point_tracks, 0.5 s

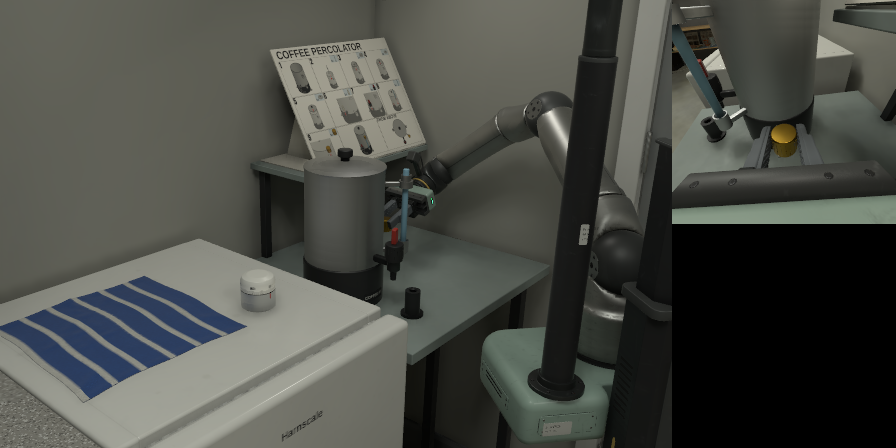R 115 -8 1670, -66 56 -51, -71 -24 66, 31. Base. Camera 686, 1 -94 -34
0: (415.7, 191.7, 1.730)
1: (392.9, 222.1, 1.653)
2: (376.3, 216.8, 1.686)
base: (0.000, 0.000, 0.000)

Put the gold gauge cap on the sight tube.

0: (424.1, 146.7, 1.659)
1: (398.8, 175.5, 1.586)
2: (391.4, 173.8, 1.598)
